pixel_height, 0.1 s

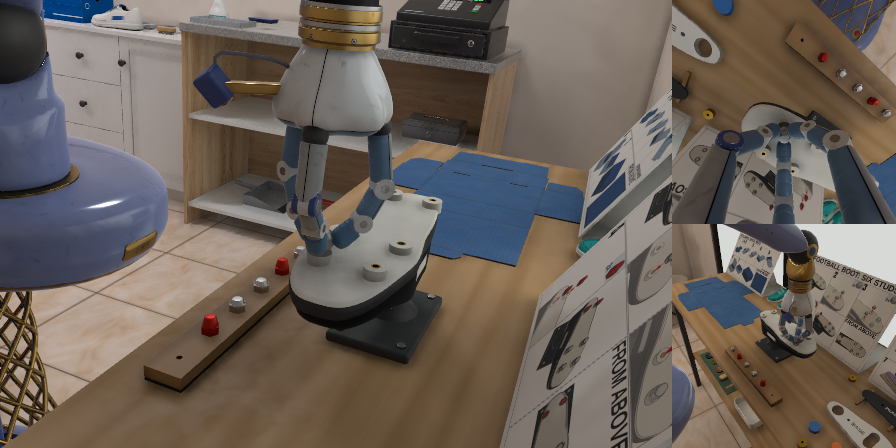R 6 200 467, 0 100 0, 30 0 95, 12, tips 0 -13 146, 12 6 146, -13 7 146. Base. Camera 356, 3 38 92, 100 -8 0

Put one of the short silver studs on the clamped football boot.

R322231155500556501488t500505498i493497497m506496497 B500500500
